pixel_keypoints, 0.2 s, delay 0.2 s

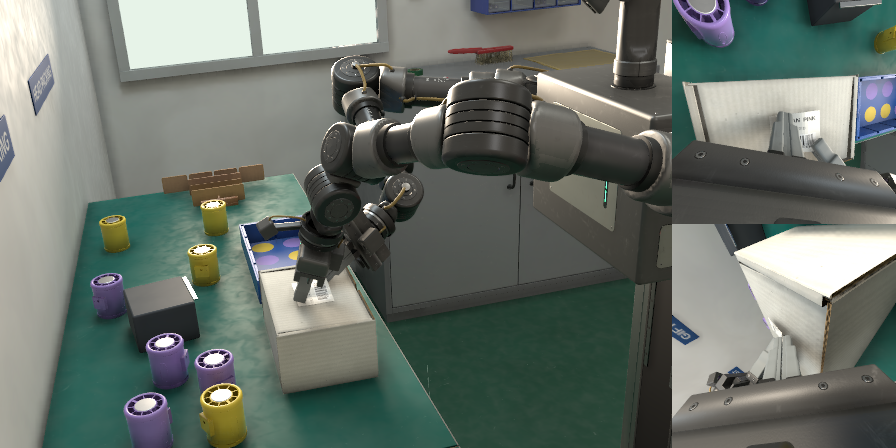R -21 89 1291, -67 66 -35, 52 75 42, 0. L -57 114 1235, -25 76 60, 7 -61 79, 0. Base. Camera 697, -7 -92 -39

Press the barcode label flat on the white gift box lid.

R532504499481561496492584501 L481524501465599501464611501 B500500500
